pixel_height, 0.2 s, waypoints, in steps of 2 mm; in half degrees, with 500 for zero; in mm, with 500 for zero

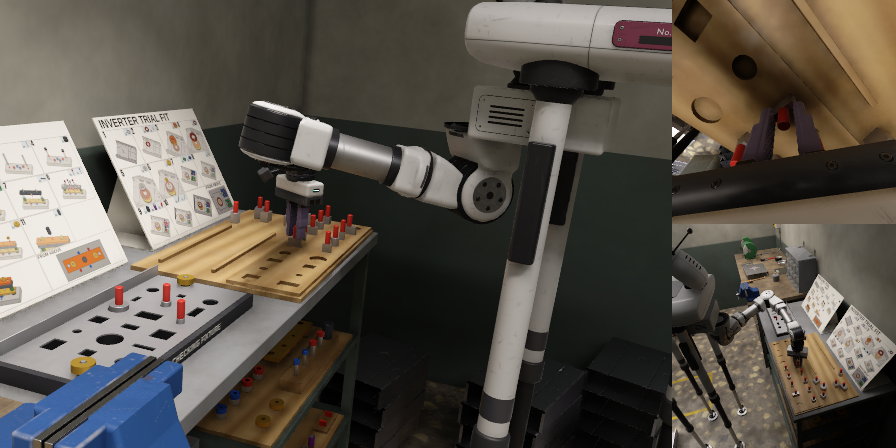R -54 384 1403, 0 100 1, -68 -1 74, 22. Camera 1294, 2 25 97, 100 -9 0

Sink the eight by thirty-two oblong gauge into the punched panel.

R295231455500501500478
